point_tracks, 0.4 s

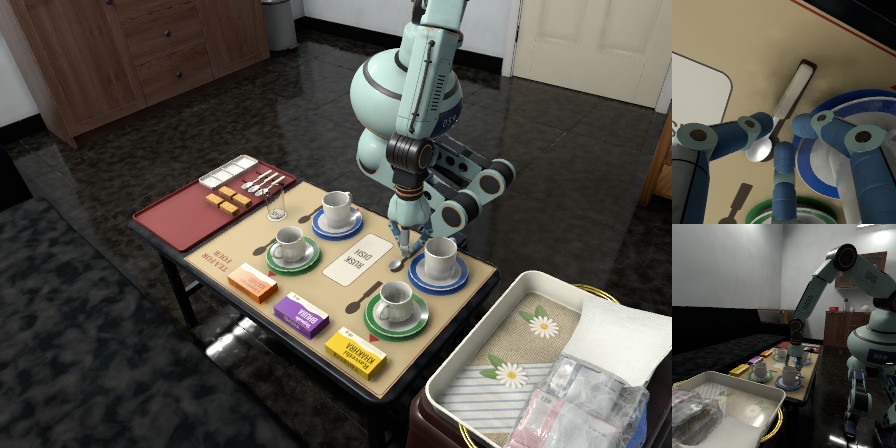R 168 53 1166, 8 79 61, 67 41 -62, 18, tips 0 -18 146, 14 8 146, -14 9 146. Base. Camera 1240, -8 -78 -62
0: (408.2, 203.7, 1.093)
1: (401.6, 242.4, 1.178)
2: (413.9, 249.6, 1.154)
3: (0.000, -0.018, 0.146)
4: (0.014, 0.008, 0.146)
5: (-0.014, 0.009, 0.146)
base: (0.000, 0.000, 0.000)

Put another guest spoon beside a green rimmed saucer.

0: (384.8, 167.5, 1.087)
1: (379.5, 208.9, 1.172)
2: (392.1, 215.6, 1.148)
3: (0.000, -0.018, 0.147)
4: (0.015, 0.008, 0.146)
5: (-0.015, 0.009, 0.146)
